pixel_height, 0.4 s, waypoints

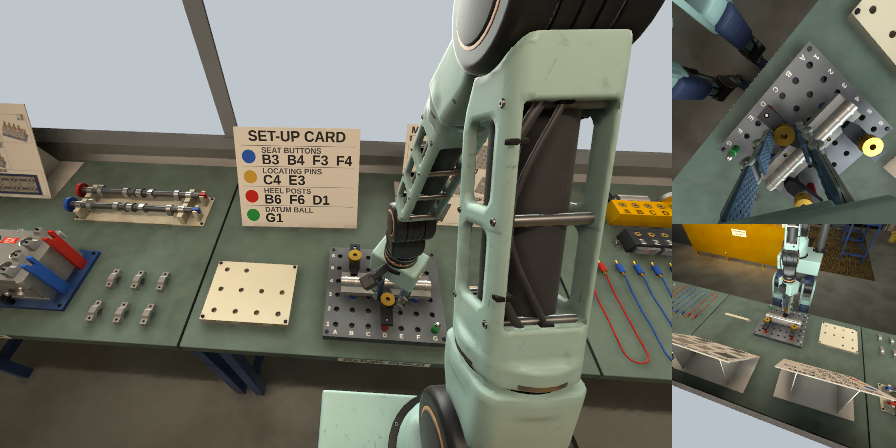R 122 682 335, 0 100 0, -80 0 60, 40. Base. Camera 787, 0 77 63, 100 0 0

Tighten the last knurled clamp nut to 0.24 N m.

R387297106500501500488 B500500500
